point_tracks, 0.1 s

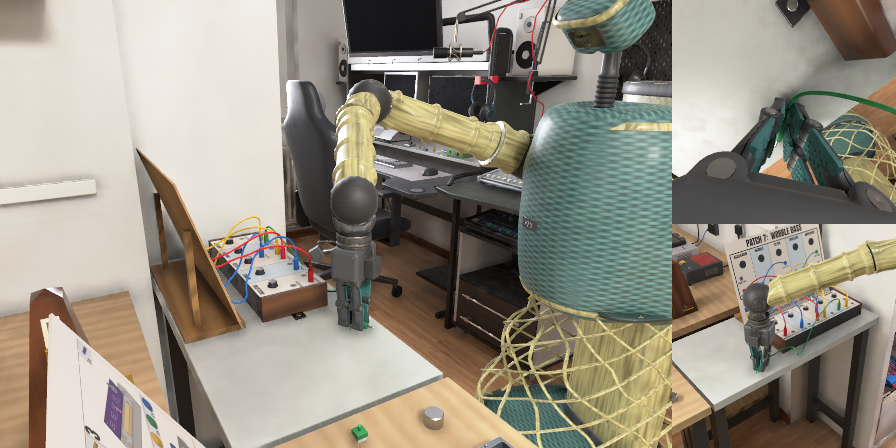R 34 178 911, 1 95 31, 50 -27 82, 10. Base. Camera 471, -1 -95 -31
0: (352.8, 257.6, 0.874)
1: (348.9, 319.3, 0.898)
2: (356.2, 312.5, 0.923)
base: (0.000, 0.000, 0.000)

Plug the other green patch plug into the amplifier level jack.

0: (352.8, 255.2, 0.872)
1: (350.0, 315.9, 0.901)
2: (354.9, 311.3, 0.918)
